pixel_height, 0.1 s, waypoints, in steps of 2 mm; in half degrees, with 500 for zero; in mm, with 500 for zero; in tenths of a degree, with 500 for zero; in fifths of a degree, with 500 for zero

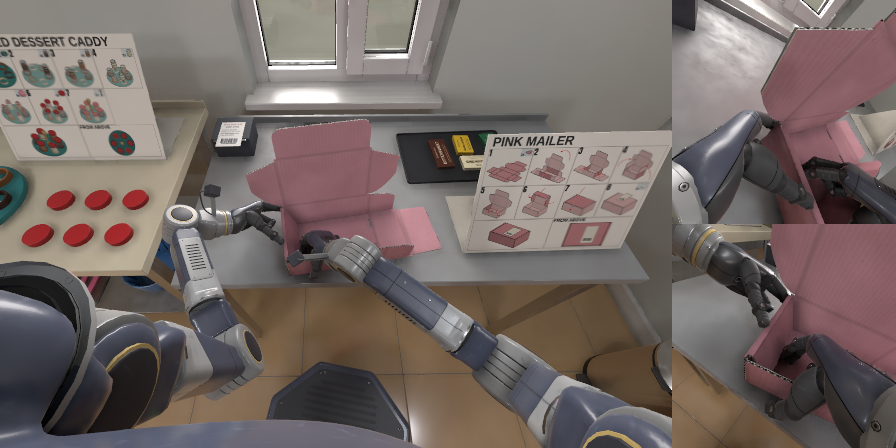R -68 647 315, -33 94 -9, -22 2 98, 67, tips 15 5 124, 24 88 125, 6 87 125, -9 40 66, -21 39 60. L -130 608 397, 89 40 -21, -9 -30 -95, 96, tips 21 16 122, 24 -107 124, 7 -106 125, -10 -40 66, -22 -39 60. Base. Head 10 57. Camera 1429, 0 83 55, 100 0 0

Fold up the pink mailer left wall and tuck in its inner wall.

R306258398491498498499t500502501i500500500m498502502r500500498l500500500 L285226408499500501499t490494501i500501500m499503501r500500499l500500499 B500500500
